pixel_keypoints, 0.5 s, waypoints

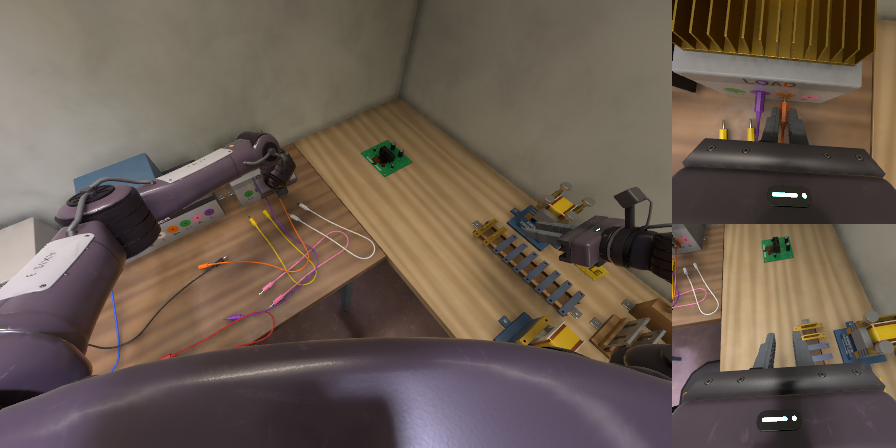R 435 13 566, -34 -17 93, 88 -40 25, 24. L -195 -110 818, -28 9 96, 84 -47 29, 12. Base. Camera 1476, 0 -53 -85

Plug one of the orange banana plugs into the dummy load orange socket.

R770526501691514501705501501 L438429507438441503433445508 B500500500
